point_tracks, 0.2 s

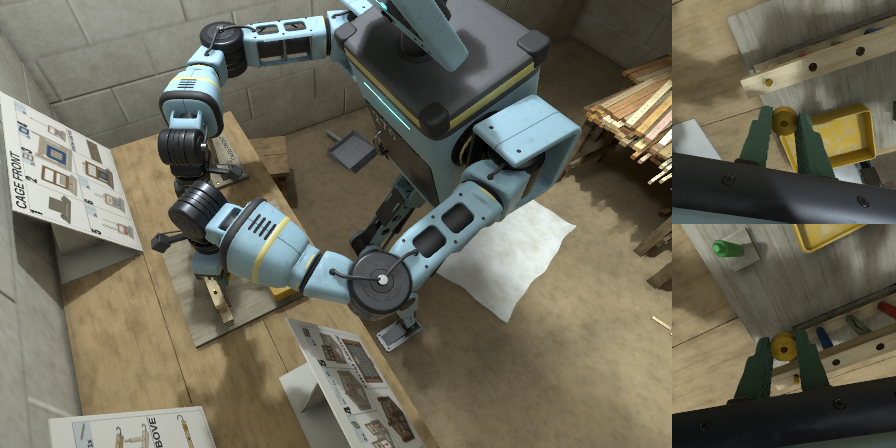R -292 -22 941, -1 60 80, 30 77 -57, 23. L -226 100 826, -3 59 81, 5 -80 59, 23. Base. Camera 886, 1 -59 -81
0: (194.2, 177.9, 0.845)
1: (207.1, 206.7, 0.953)
2: (209.4, 220.8, 0.929)
10: (210.0, 239.3, 0.729)
11: (225.3, 263.4, 0.839)
12: (220.8, 282.1, 0.813)
base: (0.000, 0.000, 0.000)

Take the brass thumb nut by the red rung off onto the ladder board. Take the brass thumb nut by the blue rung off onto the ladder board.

0: (200.9, 182.5, 0.861)
1: (213.1, 214.1, 0.963)
2: (214.9, 220.4, 0.952)
10: (214.2, 237.7, 0.734)
11: (230.4, 267.1, 0.836)
12: (224.0, 274.5, 0.826)
